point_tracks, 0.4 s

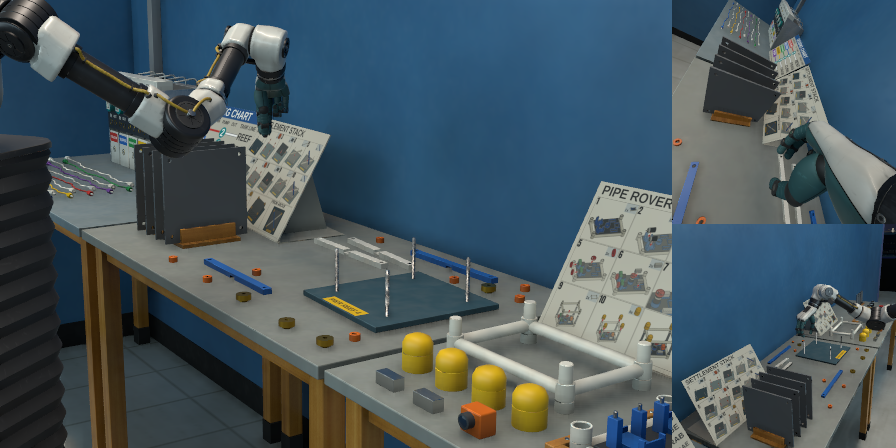R -161 -213 2299, 0 97 23, -6 -23 97, 35, tips 15 22 124, 23 72 126, 6 72 126, -10 40 66, -22 39 60. Base. Camera 615, 0 -98 -22
0: (263.2, 75.1, 2.272)
1: (263.7, 130.3, 2.273)
2: (263.9, 127.0, 2.326)
3: (0.015, 0.022, 0.124)
4: (0.023, 0.072, 0.126)
5: (0.006, 0.072, 0.126)
6: (-0.010, 0.040, 0.066)
7: (-0.022, 0.039, 0.060)
base: (0.000, 0.000, 0.000)

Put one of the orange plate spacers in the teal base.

0: (262.7, 74.9, 2.273)
1: (263.3, 130.1, 2.273)
2: (263.5, 126.8, 2.327)
3: (0.015, 0.021, 0.124)
4: (0.023, 0.073, 0.126)
7: (-0.021, 0.039, 0.060)
base: (-0.050, -0.020, -0.020)
